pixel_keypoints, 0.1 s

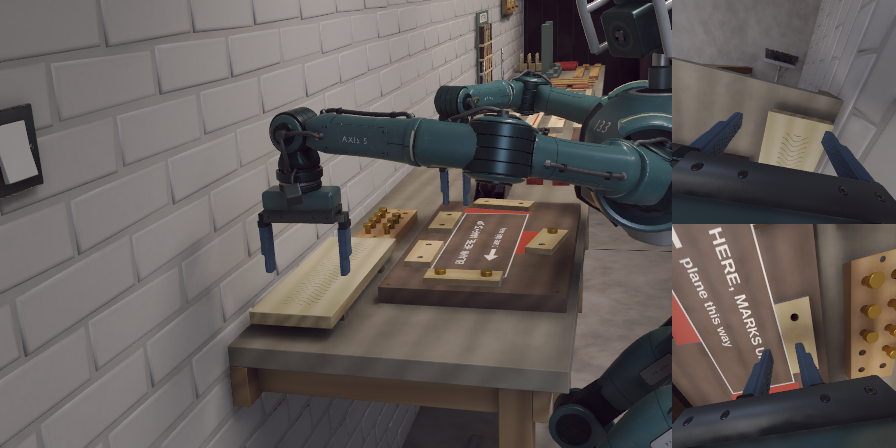R 254 -52 1758, 8 95 31, -95 -3 32, 32. L -44 63 1274, 7 96 27, -95 -2 31, 110. Base. Camera 523, -6 -96 -27

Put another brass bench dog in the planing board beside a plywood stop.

R590377523604458522581457522 L464446500 B500500500
